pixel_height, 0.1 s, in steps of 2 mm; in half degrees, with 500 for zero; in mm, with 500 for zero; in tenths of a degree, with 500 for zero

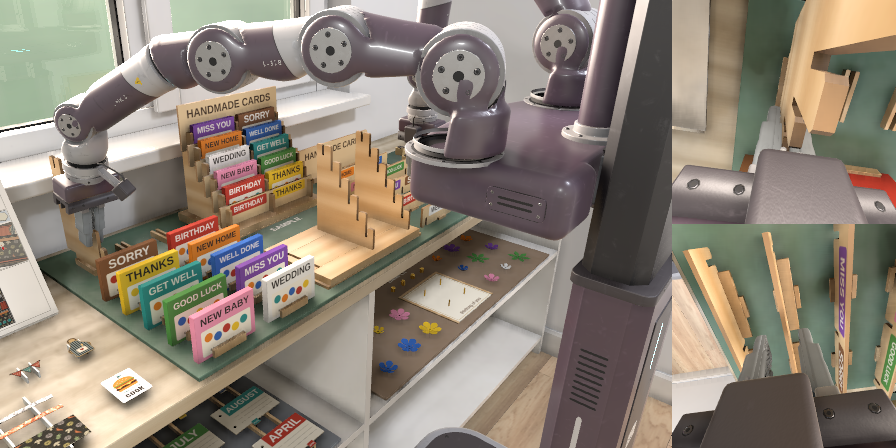R 194 436 1243, 3 100 3, -76 0 65, 30. L -427 446 918, -15 98 14, 65 0 76, 10. Base. Camera 1289, 0 42 91, 100 -1 0

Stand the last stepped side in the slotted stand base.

R419171427 L088218439500500500490 B500500500
